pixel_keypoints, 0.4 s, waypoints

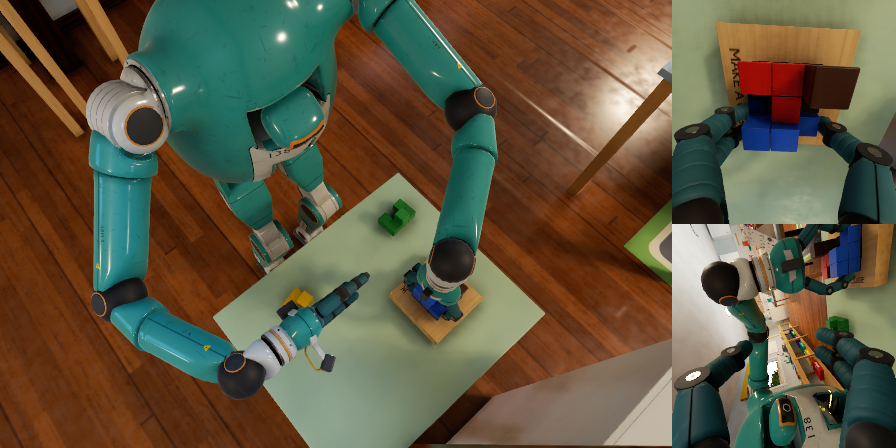R 31 109 841, 75 -52 42, -24 38 90, 70, tips 0 -44 145, 12 43 147, -12 43 147. L 194 154 1002, 3 40 91, 65 68 -33, 69, tips 0 44 145, 12 -42 147, -12 -42 146. Base. Camera 1798, -2 -41 -91

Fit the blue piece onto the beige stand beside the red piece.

R463655500524581497510602503t500500500i500500500m500500500 L602585504605630506580592501t500477496i500520497m500519497
